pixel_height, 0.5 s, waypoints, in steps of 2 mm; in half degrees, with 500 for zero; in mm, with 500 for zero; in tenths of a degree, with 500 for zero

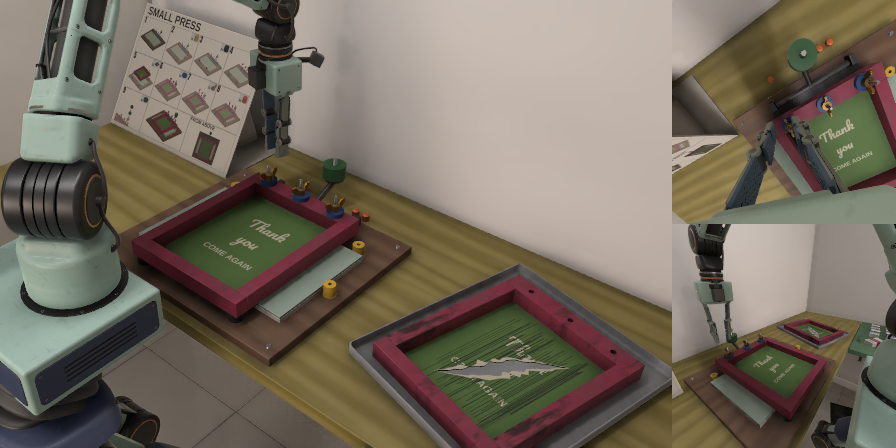R -97 669 1265, 0 100 0, 57 0 -82, 28. Base. Camera 1621, 2 56 83, 100 -3 0

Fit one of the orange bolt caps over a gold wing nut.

R287136477500411500500 B500500500
